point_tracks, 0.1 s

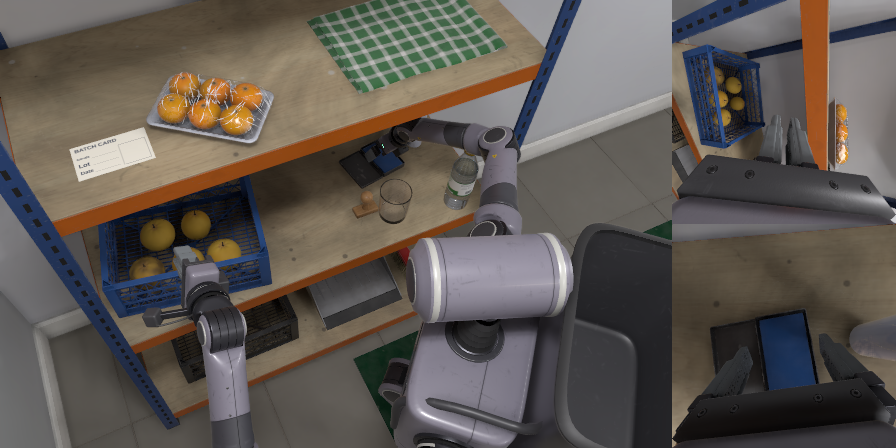R 142 -225 1838, -29 18 94, 82 -46 34, 94. L -273 60 1086, -47 -49 73, 15 -86 -48, 12. Camera 1428, 3 -57 -82
0: (397.2, 136.5, 1.725)
1: (366.9, 156.7, 1.819)
2: (396.8, 141.1, 1.857)
10: (203.0, 295.0, 0.998)
11: (182.3, 248.8, 1.078)
12: (181.8, 263.8, 1.093)

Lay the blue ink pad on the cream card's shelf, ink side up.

0: (396.2, 140.3, 1.738)
1: (366.2, 160.0, 1.832)
2: (396.0, 144.5, 1.870)
10: (203.0, 294.9, 0.998)
11: (182.3, 248.7, 1.078)
12: (181.8, 263.8, 1.093)
